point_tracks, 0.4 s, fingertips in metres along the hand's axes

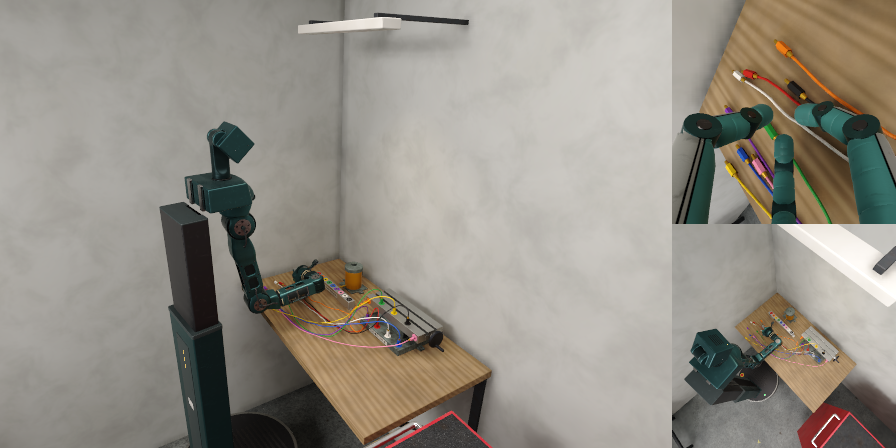R -186 283 2012, -34 40 85, 38 89 -26, 24, tips 0 -20 153, 17 10 153, -18 10 153. Base. Camera 1940, 2 -93 -37
0: (302.8, 275.1, 1.910)
1: (294.3, 278.1, 2.018)
2: (297.6, 286.6, 2.007)
3 thumb: (0.000, -0.020, 0.153)
4 index: (0.017, 0.010, 0.153)
5 middle: (-0.018, 0.010, 0.153)
base: (0.000, 0.000, 0.000)

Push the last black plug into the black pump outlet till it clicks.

0: (302.7, 279.1, 1.929)
1: (294.0, 280.3, 2.038)
2: (296.4, 289.1, 2.028)
3 thumb: (0.000, -0.019, 0.153)
5 middle: (-0.018, 0.011, 0.153)
